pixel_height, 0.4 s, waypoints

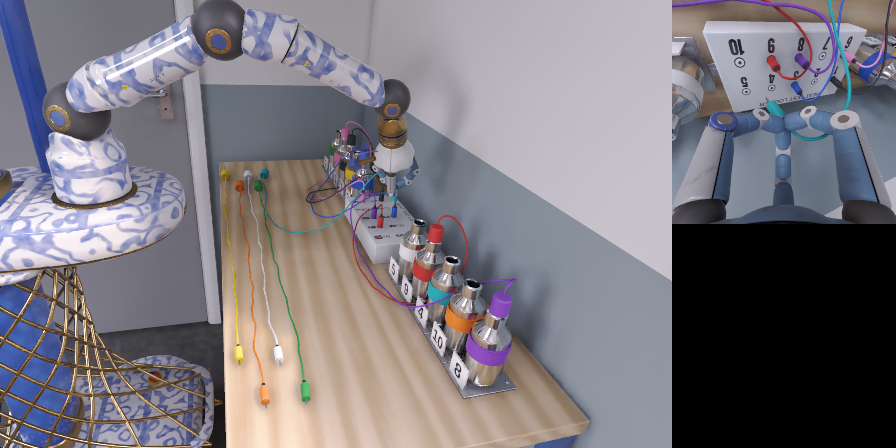R 164 392 936, 19 90 40, 21 -44 88, 1, tips 0 -7 131, 9 4 132, -8 3 132. Base. Camera 559, 3 47 88, 100 -6 0

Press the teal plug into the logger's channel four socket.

R402199125525509497499t500502499i493497495m507497495 B500500500
